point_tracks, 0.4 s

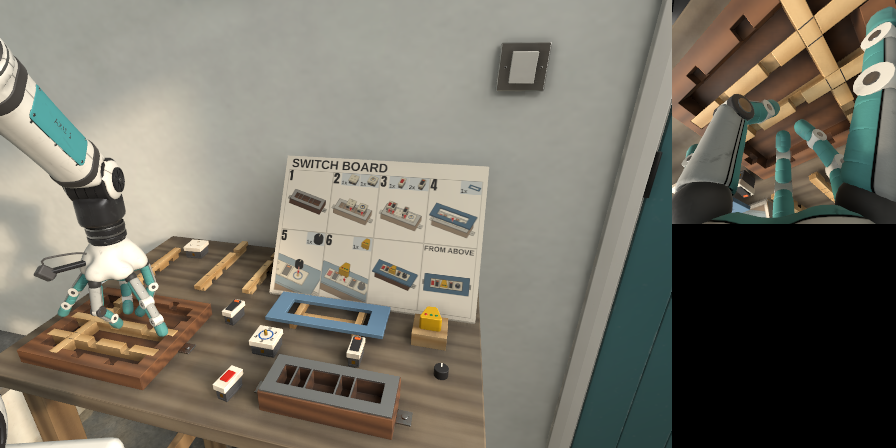R -382 162 763, 1 92 39, 28 -37 88, 27, tips 0 -22 148, 105 -34 136, 12 17 147, -13 17 147, -104 -34 136. Base. Camera 497, -2 -91 -40
0: (111.0, 253.3, 0.716)
1: (115.8, 319.5, 0.742)
2: (134.3, 305.1, 0.783)
3: (0.000, -0.022, 0.148)
4: (0.105, -0.034, 0.136)
5: (0.012, 0.017, 0.147)
6: (-0.013, 0.017, 0.147)
7: (-0.104, -0.034, 0.136)
base: (0.000, 0.000, 0.000)

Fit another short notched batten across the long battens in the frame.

0: (135.4, 216.1, 0.730)
1: (138.6, 281.1, 0.761)
2: (160.5, 270.4, 0.795)
3: (0.000, -0.021, 0.147)
4: (0.111, -0.036, 0.130)
5: (0.012, 0.017, 0.146)
6: (-0.012, 0.017, 0.146)
7: (-0.112, -0.036, 0.130)
